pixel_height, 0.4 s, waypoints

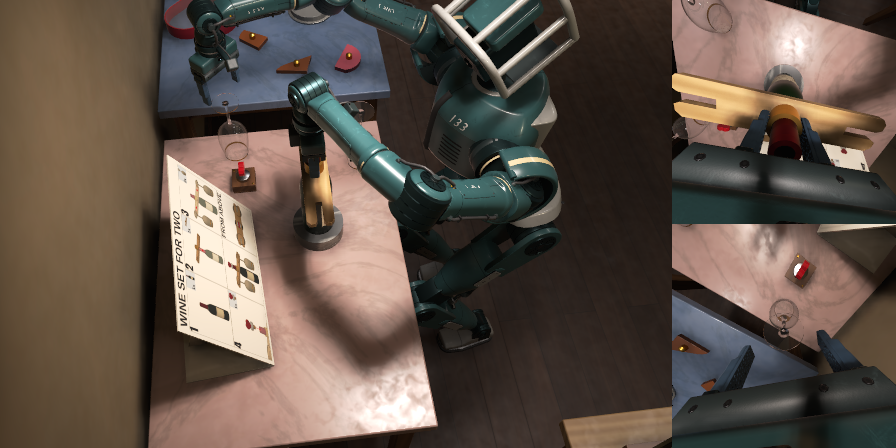R -290 1049 1077, 0 100 1, -62 1 -78, 88. L -62 1023 822, 0 100 0, 11 0 -99, 41. Base. Camera 1291, -1 84 55, 100 1 0

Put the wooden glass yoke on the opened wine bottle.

R221087242 L313162267500500500538
